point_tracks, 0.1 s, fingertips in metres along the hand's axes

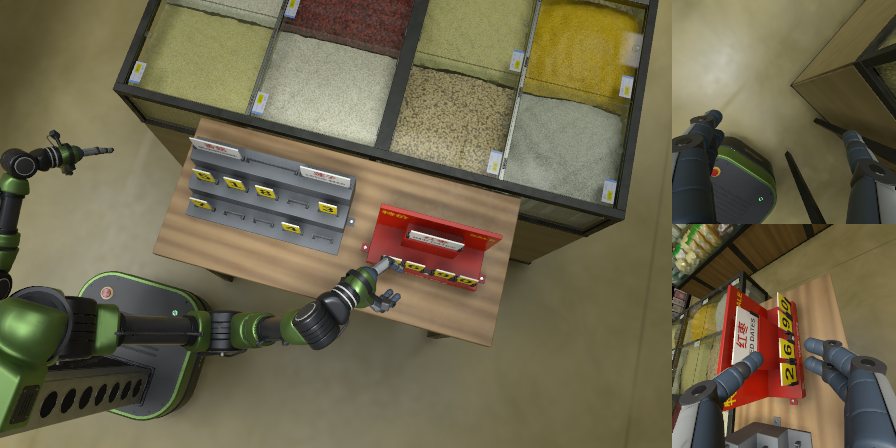R 134 133 1200, 71 -1 71, -22 95 24, 45, tips 0 -31 145, 12 30 146, -12 30 147. L -773 -200 1650, 9 -3 99, 91 -39 -10, 126, tips 0 75 145, 12 -74 147, -12 -74 147. Base. Camera 2210, -1 -23 -97
0: (358.2, 286.8, 1.115)
1: (397.4, 268.4, 1.192)
2: (390.4, 294.6, 1.208)
3 thumb: (0.000, -0.031, 0.145)
4 index: (0.012, 0.030, 0.146)
5 middle: (-0.012, 0.030, 0.147)
10: (64.0, 155.4, 1.531)
11: (107.6, 149.5, 1.643)
12: (67.0, 168.4, 1.657)
13 thumb: (0.000, 0.075, 0.145)
14 index: (0.012, -0.074, 0.147)
15 middle: (-0.012, -0.074, 0.147)
base: (0.000, 0.000, 0.000)

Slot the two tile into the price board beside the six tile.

0: (359.4, 290.6, 1.108)
1: (398.7, 271.0, 1.185)
2: (391.4, 297.2, 1.201)
3 thumb: (0.000, -0.032, 0.145)
10: (64.0, 155.4, 1.531)
11: (107.6, 149.4, 1.643)
12: (67.0, 168.4, 1.658)
